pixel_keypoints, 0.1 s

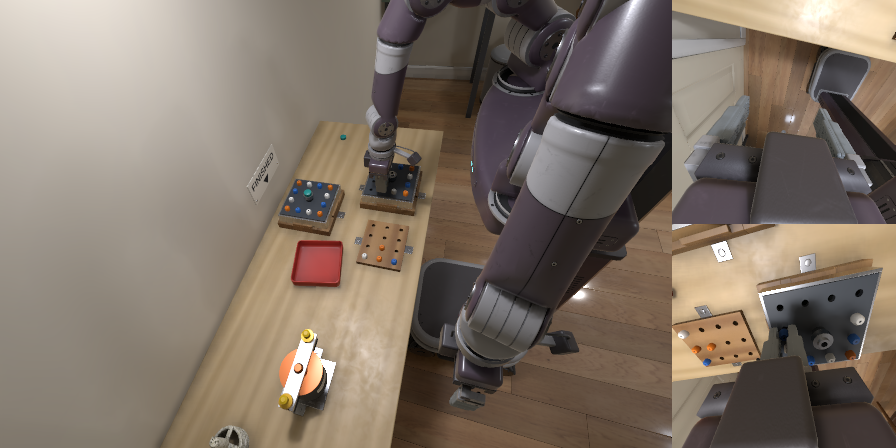R 133 -111 952, 12 59 80, 30 -79 53, 14. L 195 216 505, 12 59 80, 28 -79 55, 94. Base. Camera 800, -12 -58 -80

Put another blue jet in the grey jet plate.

R545397506545446509546440501 L644673500 B500500500
